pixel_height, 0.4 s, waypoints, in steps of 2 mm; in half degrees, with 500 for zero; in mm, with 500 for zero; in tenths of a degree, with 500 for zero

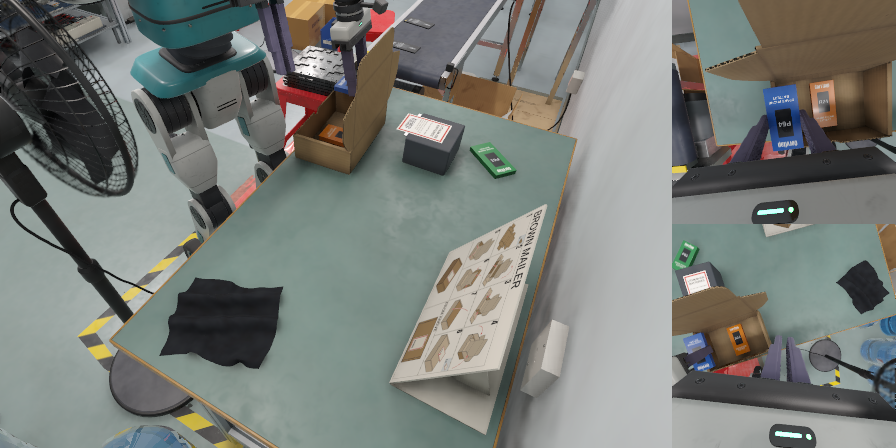R -99 400 755, 18 95 -24, -81 0 -59, 9. L 59 563 968, 15 99 -7, -44 0 -90, 57. Base. Camera 1390, 0 75 66, 100 0 0

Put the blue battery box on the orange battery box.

R284066495500500500501 L344107407500500500490 B500500500
